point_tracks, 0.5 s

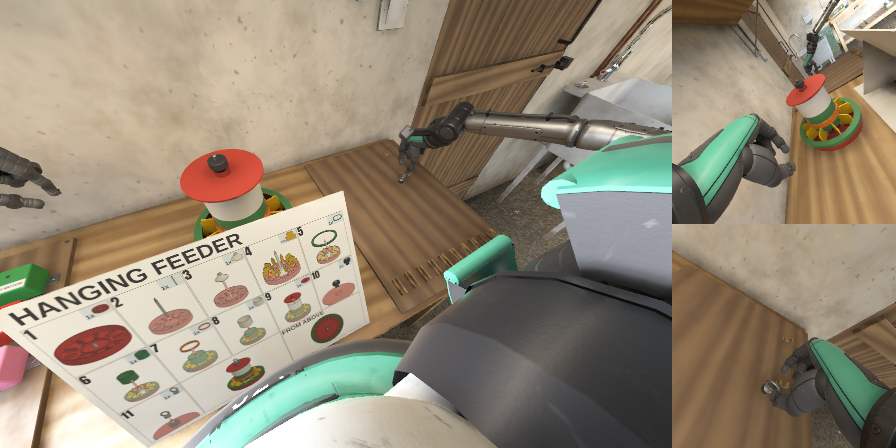R 213 -180 697, -3 60 80, -24 -78 58, 18, tips 15 24 124, 15 70 126, 7 44 75, -10 41 66, -21 39 59. L -482 -46 368, 22 39 89, -71 69 -13, 6, tips 15 -32 125, 16 -62 126, 6 -44 74, -10 -40 66, -21 -39 60. Base. Head -31 50. Camera 518, 3 -60 -80
0: (416.1, 128.3, 0.601)
1: (406.4, 168.6, 0.686)
2: (401.3, 160.8, 0.708)
3: (0.015, 0.024, 0.124)
4: (0.015, 0.070, 0.126)
5: (0.007, 0.044, 0.075)
6: (-0.010, 0.041, 0.066)
7: (-0.021, 0.039, 0.059)
10: (-105.0, 142.3, 0.261)
11: (32.5, 199.9, 0.366)
12: (46.2, 189.4, 0.370)
13: (0.015, -0.032, 0.125)
14: (0.016, -0.062, 0.126)
15: (0.006, -0.044, 0.074)
16: (-0.010, -0.040, 0.066)
17: (-0.021, -0.039, 0.060)
base: (0.000, 0.000, 0.000)
head: (-0.549, 0.878)

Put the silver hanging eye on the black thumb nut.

0: (413.6, 137.8, 0.625)
1: (404.9, 175.8, 0.709)
2: (400.1, 168.2, 0.731)
3: (0.015, 0.023, 0.124)
5: (0.007, 0.044, 0.074)
10: (-105.3, 142.1, 0.261)
11: (32.3, 199.9, 0.366)
12: (46.1, 189.3, 0.369)
15: (0.006, -0.044, 0.075)
16: (-0.010, -0.041, 0.066)
